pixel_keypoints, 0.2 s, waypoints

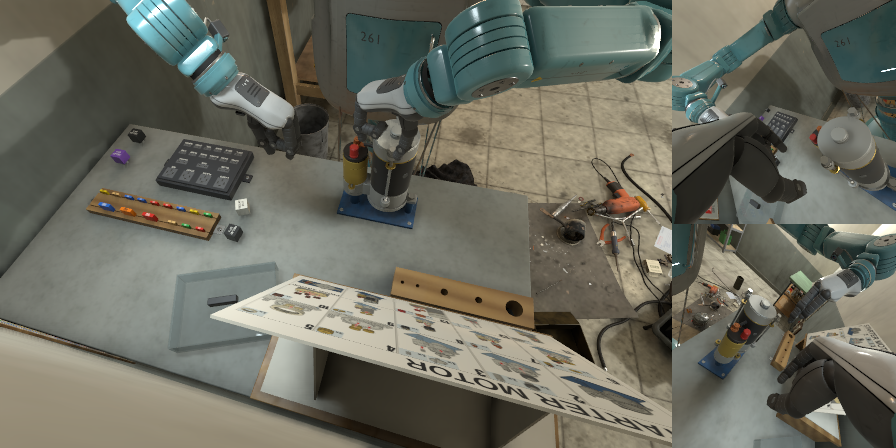R -95 -124 555, 4 52 86, 93 29 -22, 10, tips 15 29 124, 16 64 125, 6 44 74. L 69 -126 515, 1 50 87, 81 50 -30, 32, tips 15 -14 125, 15 -79 125, 6 -43 74. Base. Camera 668, -4 -52 -85

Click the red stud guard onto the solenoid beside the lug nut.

R427297500434385501453392499t500500500i500500500m500500500 L607246457603367468570351462t501500500i500499500m500500499
